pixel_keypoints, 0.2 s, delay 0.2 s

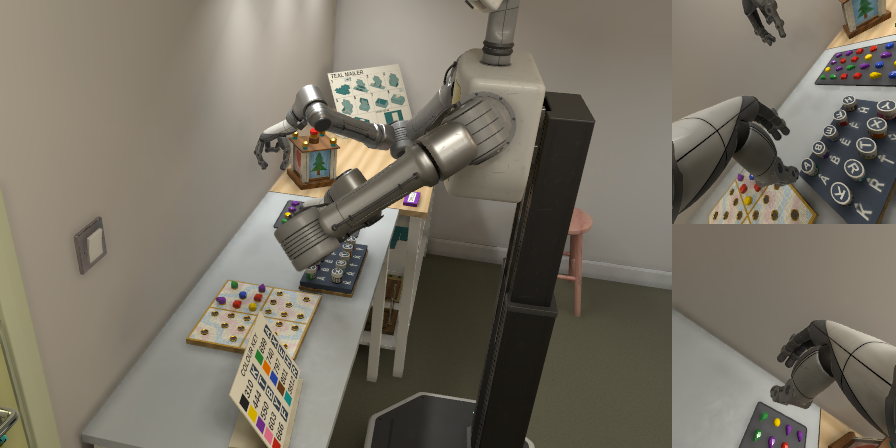R -190 -179 1886, -4 88 47, -98 -13 14, 39, tips 14 23 134, 25 78 135, 7 78 136, -11 44 71. L -54 32 1697, -11 85 52, 75 41 -52, 53, tips 13 -16 134, 25 -85 136, 6 -86 136, -11 -44 71. Base. Camera 990, 4 -88 -47

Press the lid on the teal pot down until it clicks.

R437355500448412499427409500t500500500i500500500m500501500r500500500 L478461491484527490463509493t500502500i500497500m500498500r500500499 B500500500
